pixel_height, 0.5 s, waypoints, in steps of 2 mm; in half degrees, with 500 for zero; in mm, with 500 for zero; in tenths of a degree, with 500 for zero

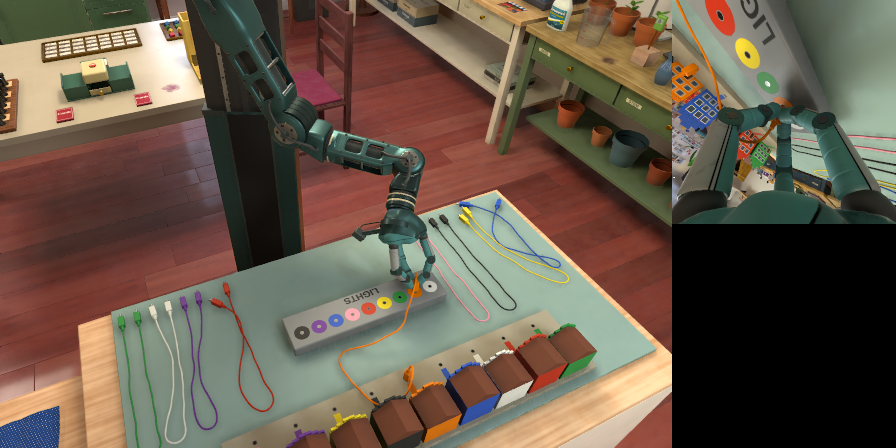R 164 799 652, 23 84 -49, 63 25 74, 1, tips 0 -13 151, 1 0 149, -11 7 151. Base. Camera 1708, 0 70 72, 100 0 0

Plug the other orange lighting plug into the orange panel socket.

R412283449504501506499t500516492i486492489m518485487 B500500500
